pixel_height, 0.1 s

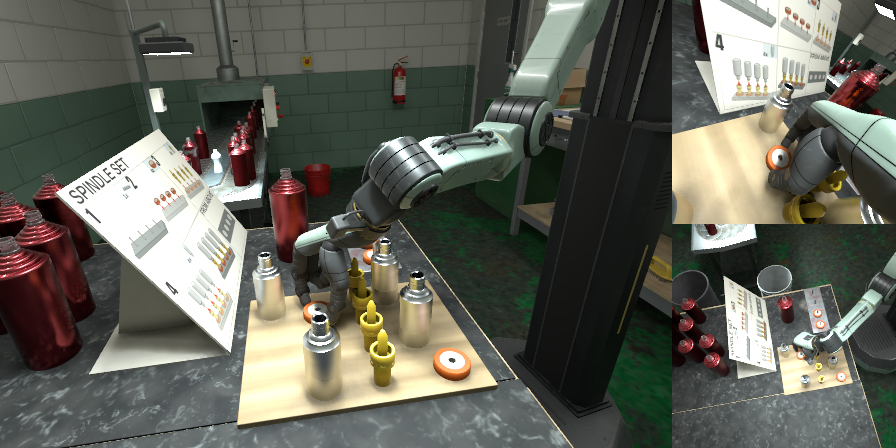R -44 360 494, -12 98 -13, -67 2 74, 27, tips 19 24 149, 20 87 150, 8 53 90, -14 48 80. Base. Camera 391, -2 41 91, 100 4 0

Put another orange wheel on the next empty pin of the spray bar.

R317304030500500500484t501515498i502485497m500500496r500500497 B500500500
